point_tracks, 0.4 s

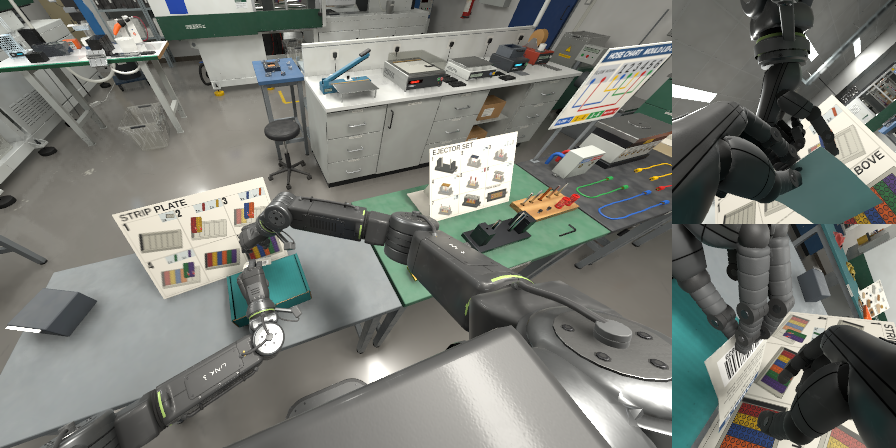R -232 74 664, -11 40 91, -94 26 -23, 18, tips 13 18 104, 13 61 105, 5 36 62, -8 34 56, -18 33 50. L -218 117 622, -34 -29 89, 20 91 37, 0, tips 13 -34 104, 20 -42 105, 6 -44 105, -8 -36 47, -18 -35 43. Base. Head -19 50. Camera 729, 0 -64 -77
0: (246.8, 233.4, 0.554)
1: (263.0, 246.1, 0.668)
2: (250.1, 249.7, 0.659)
3: (0.013, 0.018, 0.104)
4: (0.013, 0.061, 0.105)
5: (0.005, 0.036, 0.062)
6: (-0.008, 0.034, 0.056)
7: (-0.018, 0.033, 0.050)
10: (258.1, 289.4, 0.515)
11: (257.8, 268.2, 0.626)
12: (255.5, 262.2, 0.618)
13: (0.013, -0.034, 0.104)
14: (0.020, -0.042, 0.105)
15: (0.006, -0.044, 0.105)
16: (-0.008, -0.036, 0.047)
17: (-0.018, -0.035, 0.043)
base: (0.000, 0.000, 0.000)
head: (-0.332, 0.874)

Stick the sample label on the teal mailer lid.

0: (244.5, 236.1, 0.557)
1: (260.9, 247.5, 0.671)
2: (248.0, 251.6, 0.662)
6: (-0.008, 0.034, 0.055)
7: (-0.017, 0.033, 0.050)
10: (258.2, 289.4, 0.515)
11: (257.9, 268.2, 0.626)
12: (255.6, 262.2, 0.618)
13: (0.013, -0.039, 0.102)
14: (0.018, -0.039, 0.103)
15: (0.005, -0.040, 0.103)
16: (-0.009, -0.035, 0.047)
head: (-0.331, 0.874)
